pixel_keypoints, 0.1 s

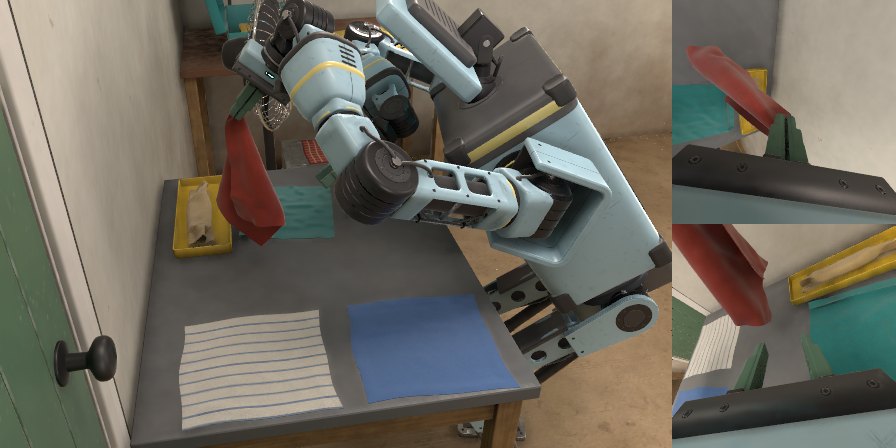R -24 -96 1378, -77 64 -1, -24 -27 93, 44. L -176 -205 1164, -61 58 53, -79 -49 -37, 2. Base. Camera 1554, -2 -85 -53

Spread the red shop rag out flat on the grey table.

R531378500491436500484427500 L439259500396323499408336501 B500500500
